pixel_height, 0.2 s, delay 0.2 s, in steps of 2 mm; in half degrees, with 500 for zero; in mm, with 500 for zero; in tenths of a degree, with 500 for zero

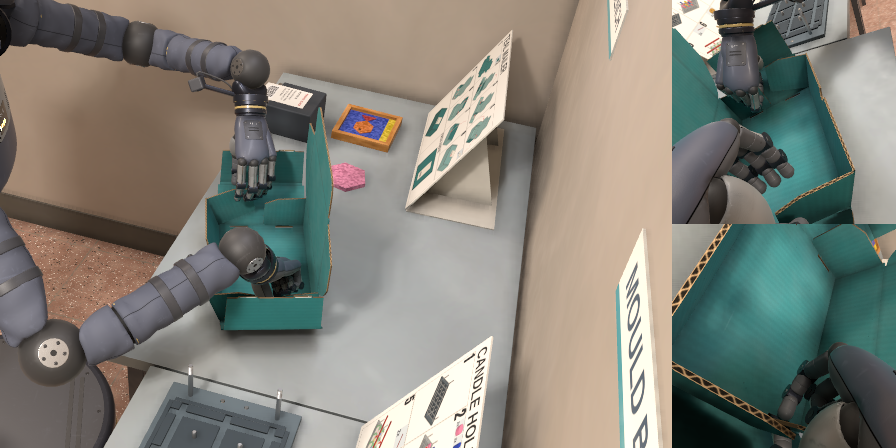R 17 1049 1067, 33 93 -15, 16 10 98, 0, tips 17 34 107, 20 50 106, 7 46 61, -10 43 55, -22 42 51. L -81 959 1301, -11 99 -4, -29 0 96, 36, tips 15 -22 124, 21 -73 125, 4 -73 125, -12 -73 122, -28 -75 109. Base. Camera 1838, 7 62 78, 99 -11 0

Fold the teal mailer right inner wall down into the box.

R279313392500500501500t504511493i500496499m500500502r500499501l501499500 L241197425500503498501t500501500i500500500m500500500r500500500l500500500 B500500500
